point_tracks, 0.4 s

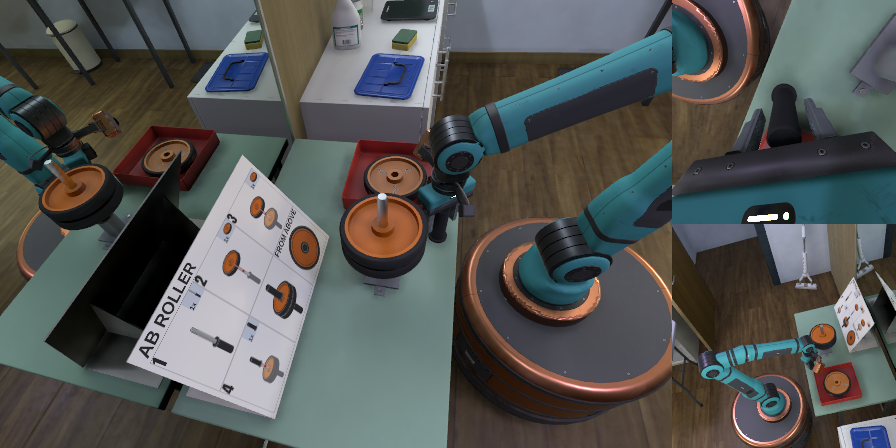R 241 -9 818, 12 60 79, -89 42 -18, 56. Camera 734, -12 -60 -79
0: (446.3, 183.6, 0.723)
1: (452.9, 212.6, 0.825)
2: (425.6, 226.1, 0.811)

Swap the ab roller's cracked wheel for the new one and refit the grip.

0: (446.3, 183.8, 0.724)
1: (445.8, 216.2, 0.823)
2: (432.9, 222.6, 0.816)
